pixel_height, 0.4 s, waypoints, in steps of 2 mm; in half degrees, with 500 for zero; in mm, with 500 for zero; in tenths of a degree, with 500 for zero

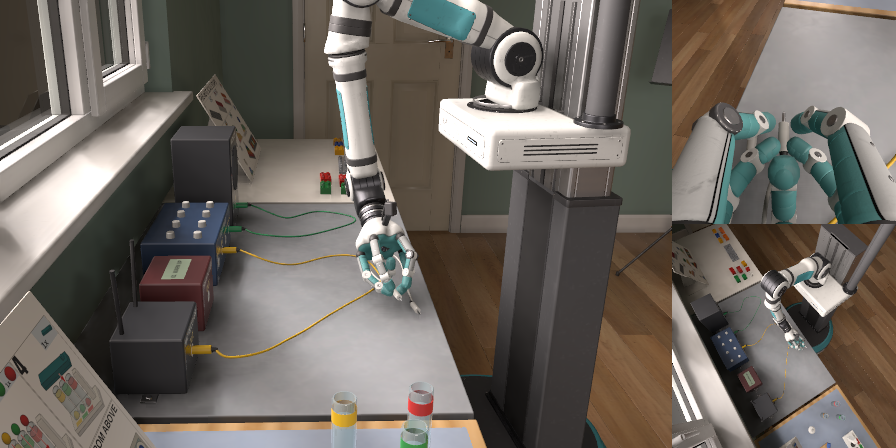R 118 572 1205, 21 58 -79, -69 66 30, 22, tips 0 -26 147, 23 -7 147, 7 8 144, 12 -17 93, -10 -4 145. Base. Camera 1357, 0 35 94, 100 -1 0

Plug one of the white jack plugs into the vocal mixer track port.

R383277400500531499485t500500500i500500500m490492492r500500500l511507492 B500500500
